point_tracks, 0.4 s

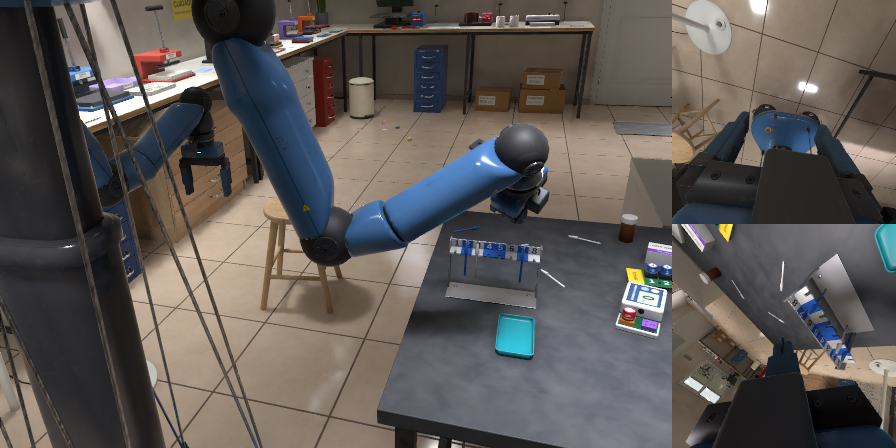R 326 -19 994, 26 39 88, -62 77 -16, 3. L -326 -87 1411, 4 91 42, 97 6 -22, 94. Base. Camera 581, -4 -91 -42
0: (518.2, 182.0, 0.888)
1: (519.7, 207.8, 0.996)
2: (512.6, 217.4, 0.992)
10: (200.7, 143.5, 1.360)
11: (228.2, 189.9, 1.398)
12: (187.0, 187.9, 1.423)
base: (0.000, 0.000, 0.000)

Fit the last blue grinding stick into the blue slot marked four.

0: (496.7, 215.7, 0.851)
1: (502.1, 231.4, 0.961)
2: (490.8, 235.0, 0.965)
10: (200.7, 143.4, 1.360)
11: (228.1, 189.8, 1.398)
12: (187.0, 187.8, 1.423)
